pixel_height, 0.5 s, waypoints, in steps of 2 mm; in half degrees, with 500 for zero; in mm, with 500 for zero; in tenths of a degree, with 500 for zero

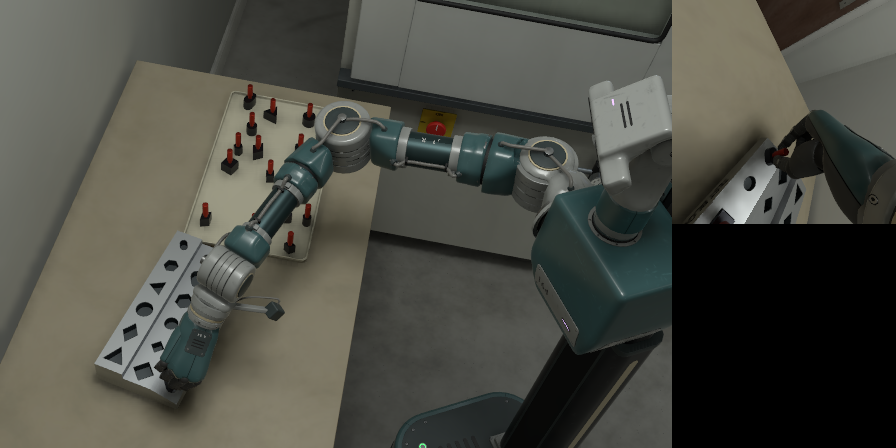R -133 1341 697, -39 91 12, -11 8 -99, 1, tips 15 35 125, 16 58 126, 7 44 67, -10 41 60, -22 40 54. Base. Camera 2213, 8 79 61, 100 -10 0

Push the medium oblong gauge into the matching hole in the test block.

R176377433500500500499t500508498i501492498m500500500r500500500l500500500 B500500500
